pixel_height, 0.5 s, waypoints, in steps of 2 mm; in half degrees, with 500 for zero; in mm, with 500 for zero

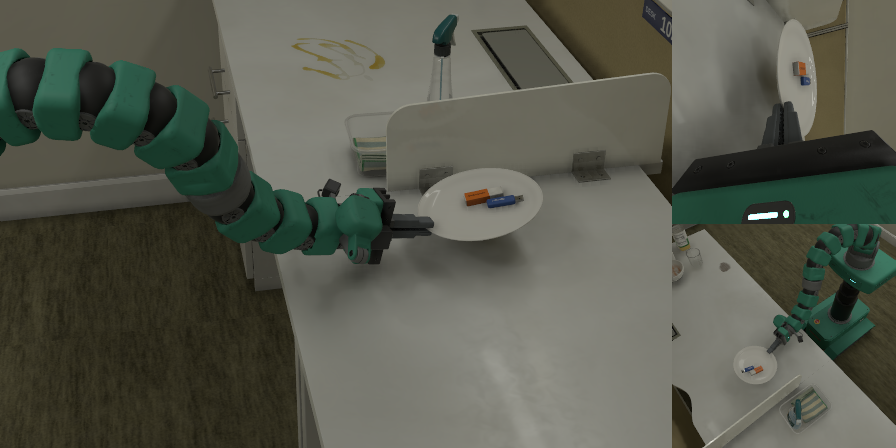R 128 972 1467, 91 24 34, 22 -97 10, 3. Camera 1778, -1 55 84, 100 1 0

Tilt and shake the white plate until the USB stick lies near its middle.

R424223405503500495497
